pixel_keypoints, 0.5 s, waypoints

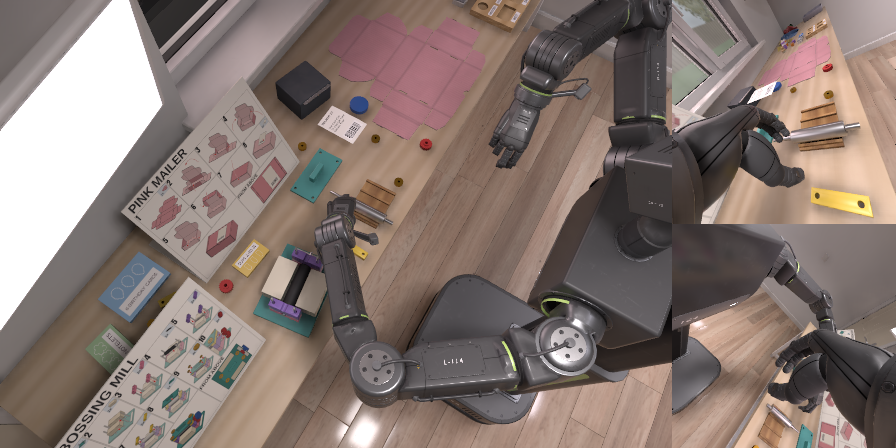R 339 -136 938, -2 38 93, -42 84 -35, 22, tips 13 22 105, 20 57 106, 5 57 105, -8 34 56, -18 33 50. L 36 -14 1172, 13 29 95, -2 96 -29, 46, tips 13 -10 104, 20 -69 105, 5 -69 105, -8 -33 55, -18 -33 51. Base. Camera 1178, 2 -38 -92

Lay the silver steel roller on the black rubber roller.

R693344500672385499666407502t500501500i500499500m500500500r500500500l500500500 L533435552524481545534454545t500499500i500501500m500500500r500500500l500500500 B500500500
